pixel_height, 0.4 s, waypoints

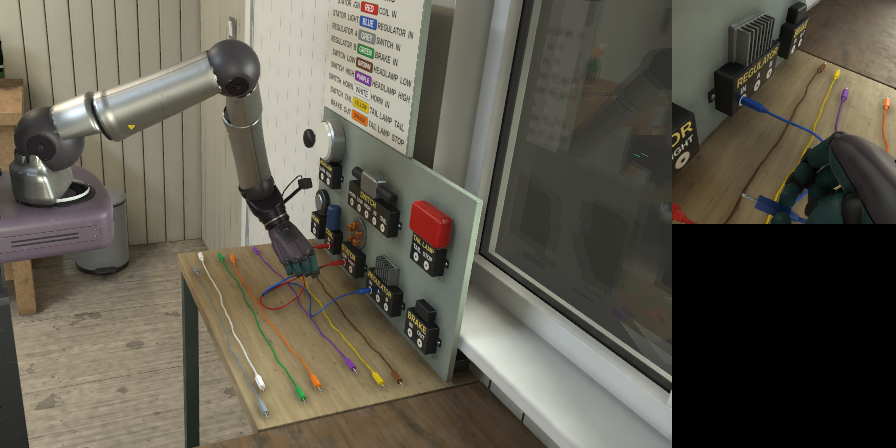R -7 687 1317, 32 92 22, 49 4 -87, 1, tips 18 35 107, 19 55 108, 6 45 63, -10 43 56, -22 42 51. Base. Camera 742, 3 39 92, 100 -7 0

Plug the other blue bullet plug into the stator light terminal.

R326276043499521501499t500505498i501493496m500500500r500500500l501500501 B499499500
